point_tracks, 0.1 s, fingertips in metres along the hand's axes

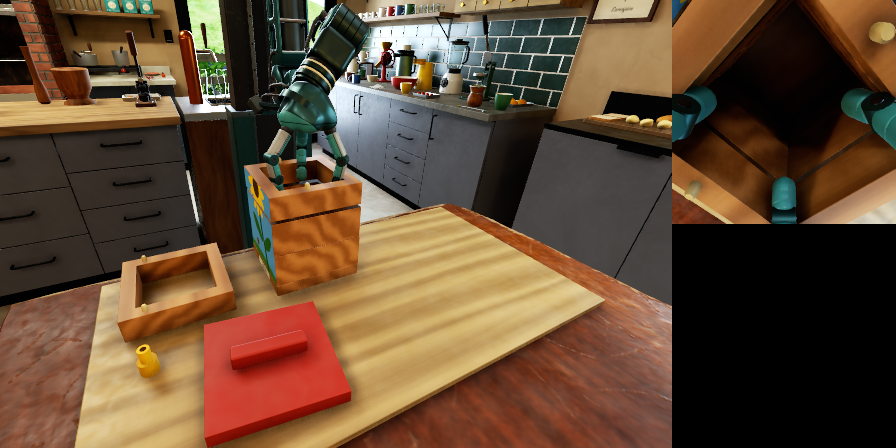R -53 -75 578, -6 89 45, 73 -27 63, 88, tips 0 -58 152, 45 26 156, -41 24 156. Base. Camera 400, 3 -88 -48
0: (306.3, 109.1, 0.524)
1: (279.6, 186.6, 0.544)
2: (327.8, 174.8, 0.612)
3 thumb: (0.000, -0.058, 0.152)
4 index: (0.045, 0.026, 0.156)
5 middle: (-0.041, 0.024, 0.156)
base: (0.000, 0.000, 0.000)

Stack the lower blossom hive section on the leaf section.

0: (306.4, 111.4, 0.525)
1: (264.4, 192.4, 0.526)
2: (339.2, 173.8, 0.633)
3 thumb: (0.000, -0.089, 0.145)
4 index: (0.085, 0.049, 0.140)
5 middle: (-0.089, 0.051, 0.139)
